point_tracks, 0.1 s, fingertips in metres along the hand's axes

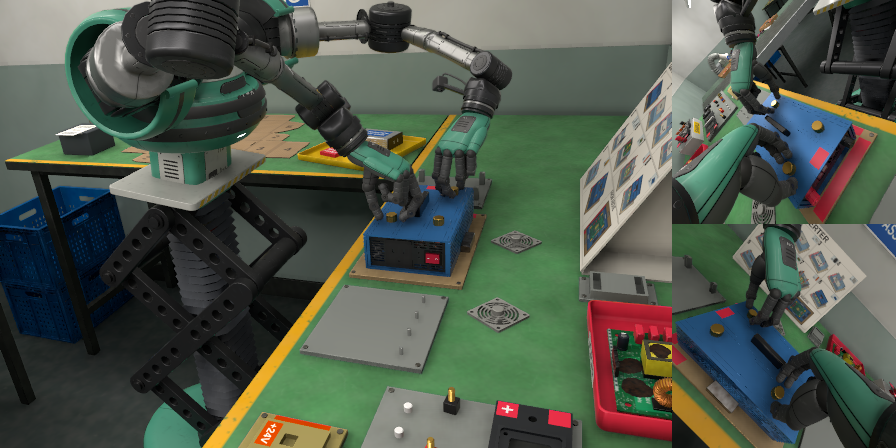R 96 -20 1015, 8 91 40, 98 -1 -17, 27, tips 15 26 125, 24 68 125, 6 68 125, -10 40 63, -21 39 59. L 223 -70 1104, 10 90 42, 68 -37 63, 27, tips 15 -26 124, 24 -67 125, 6 -68 125, -10 -40 65, -21 -39 57. Base. Camera 492, -8 -91 -41
0: (387.0, 144.2, 0.968)
1: (376.9, 211.5, 1.019)
2: (403.8, 211.0, 1.011)
3 thumb: (0.015, 0.026, 0.125)
4 index: (0.024, 0.068, 0.125)
5 middle: (0.006, 0.068, 0.125)
6 ring: (-0.010, 0.040, 0.063)
7 little: (-0.021, 0.039, 0.059)
10: (452.2, 123.7, 1.054)
11: (459.9, 181.7, 1.119)
12: (446.2, 189.8, 1.090)
13 thumb: (0.015, -0.026, 0.124)
14 index: (0.024, -0.067, 0.125)
15 middle: (0.006, -0.068, 0.125)
16 ring: (-0.010, -0.040, 0.065)
17 little: (-0.021, -0.039, 0.057)
base: (0.000, 0.000, 0.000)

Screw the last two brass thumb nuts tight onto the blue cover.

0: (387.2, 144.1, 0.966)
1: (377.9, 213.6, 1.009)
2: (402.9, 208.4, 1.021)
3 thumb: (0.015, 0.026, 0.124)
4 index: (0.024, 0.067, 0.125)
6 ring: (-0.010, 0.040, 0.065)
10: (451.8, 123.1, 1.055)
11: (453.9, 180.8, 1.125)
12: (451.5, 189.9, 1.084)
13 thumb: (0.015, -0.027, 0.124)
15 middle: (0.006, -0.068, 0.126)
16 ring: (-0.010, -0.040, 0.066)
17 little: (-0.021, -0.039, 0.059)
